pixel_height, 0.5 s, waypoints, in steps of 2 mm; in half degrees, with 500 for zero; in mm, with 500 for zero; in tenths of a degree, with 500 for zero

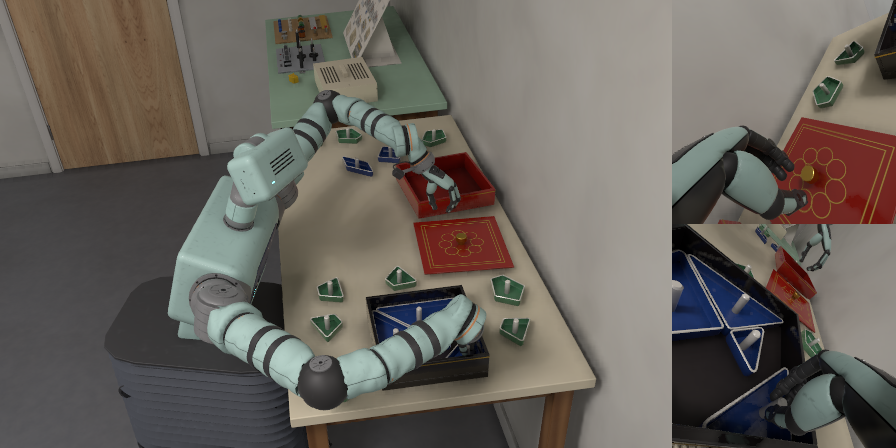R 194 1068 1044, 2 100 1, 37 -2 93, 5, tips 13 31 104, 18 48 105, 3 48 105. L 197 999 1477, 0 100 0, -94 0 33, 22, tips 13 -22 105, 17 -56 105, 3 -56 106. Base. Camera 1924, -4 57 82, 100 7 0

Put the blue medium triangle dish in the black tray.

R465348427500500499495t500504499i499497499m500498499 L440204463500496500501t500500500m500500500
